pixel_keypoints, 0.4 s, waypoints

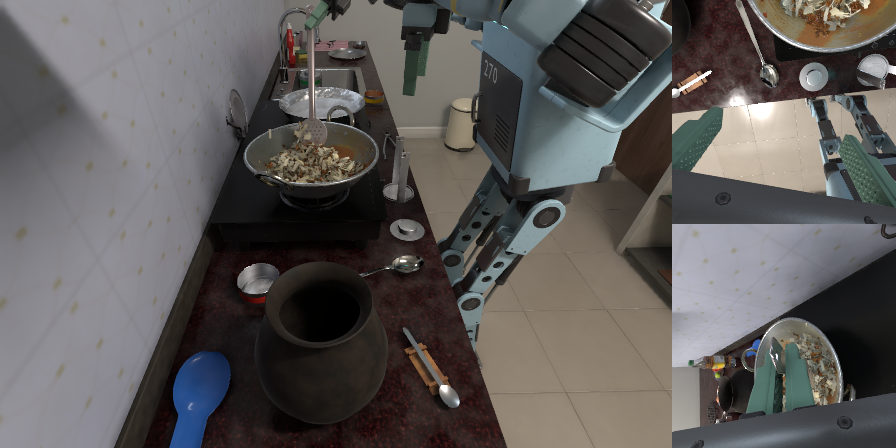R -65 -500 924, -60 80 -5, -5 3 100, 5. L 145 -267 671, 1 79 62, 33 -59 74, 108. Base. Camera 1453, -1 -78 -62

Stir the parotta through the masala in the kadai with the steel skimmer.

R485156573460195554459202544 L587168501583267501571297501 B500500500
